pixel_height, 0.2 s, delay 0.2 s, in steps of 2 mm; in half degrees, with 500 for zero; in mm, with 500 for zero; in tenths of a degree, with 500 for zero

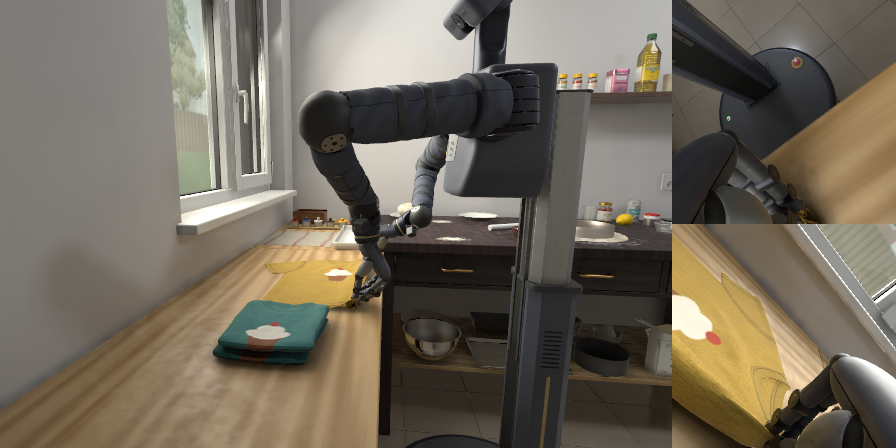R 106 325 1242, -34 91 22, -92 -37 13, 0, tips 15 39 125, 22 52 126, 5 49 125, -12 47 122, -27 49 109. L 55 326 859, -50 86 7, -86 -50 11, 0, tips 15 -40 125, 22 -52 126, 2 -50 125, -13 -47 122, -28 -49 109. Base. Camera 1206, 0 17 99, 100 0 0

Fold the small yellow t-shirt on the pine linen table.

R369256439t505539478i497477488m500491495r500500500l500500500 L362298438500500500500t506461478i497524488m503510494r500499500l500499500 B500500500
